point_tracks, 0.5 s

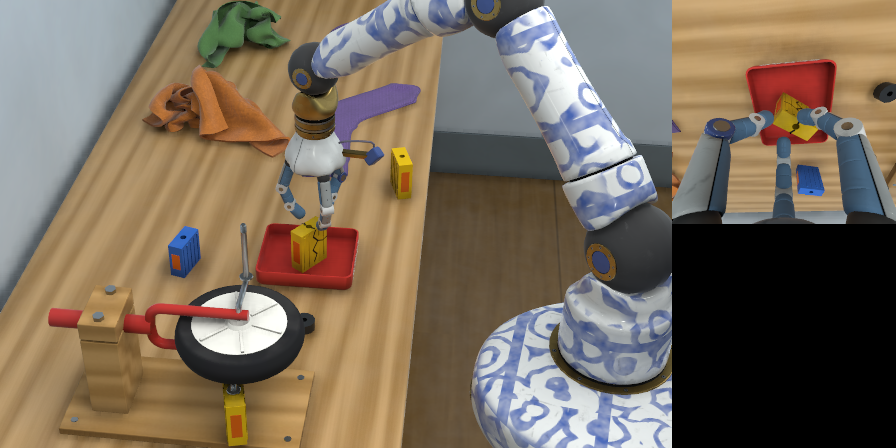R -31 -19 1736, 0 80 59, -66 45 -60, 33, tips 0 -22 146, 23 13 147, -22 12 147. Base. Camera 1091, 0 -81 -58
0: (314.3, 145.6, 1.665)
1: (326.7, 203.6, 1.752)
2: (303.7, 218.7, 1.720)
3: (0.000, -0.022, 0.146)
4: (0.023, 0.013, 0.147)
5: (-0.022, 0.012, 0.147)
base: (0.000, 0.000, 0.000)

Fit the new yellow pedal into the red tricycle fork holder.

0: (339.7, 95.0, 1.668)
1: (357.3, 152.2, 1.762)
2: (321.9, 173.2, 1.715)
3: (0.000, -0.038, 0.146)
4: (0.034, 0.019, 0.147)
5: (-0.033, 0.019, 0.147)
